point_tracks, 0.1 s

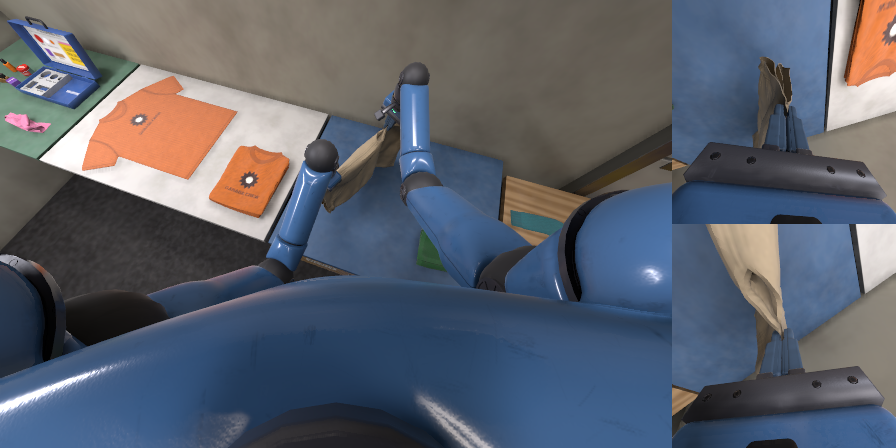R 196 -366 829, -7 12 99, -71 -70 4, 4. L -34 -138 735, -1 7 100, -71 -71 5, 5. Base. Head -6 67. Camera 1735, 0 -39 -92
0: (399.5, 102.8, 0.710)
1: (390.3, 126.3, 0.829)
2: (385.6, 121.8, 0.830)
10: (322.9, 169.6, 0.615)
11: (321.9, 178.3, 0.735)
12: (327.2, 183.6, 0.734)
base: (0.000, 0.000, 0.000)
head: (-0.106, 1.174)

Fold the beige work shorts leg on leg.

0: (402.5, 104.0, 0.705)
1: (392.4, 126.2, 0.824)
2: (388.9, 122.1, 0.825)
10: (318.3, 164.2, 0.619)
11: (318.3, 172.2, 0.739)
12: (323.5, 178.4, 0.738)
